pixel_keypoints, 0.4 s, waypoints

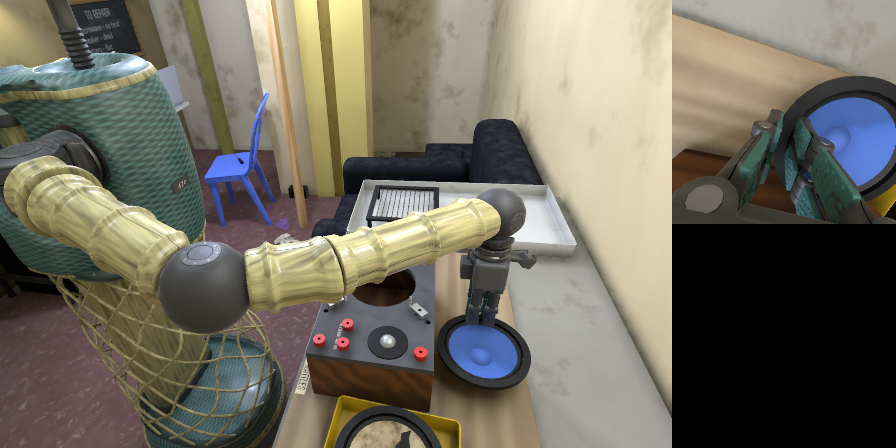R 292 180 763, 6 86 50, -23 50 -84, 15. Base. Camera 1551, -8 -83 -56

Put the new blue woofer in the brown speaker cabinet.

R659584368646617423647631446 B500500500
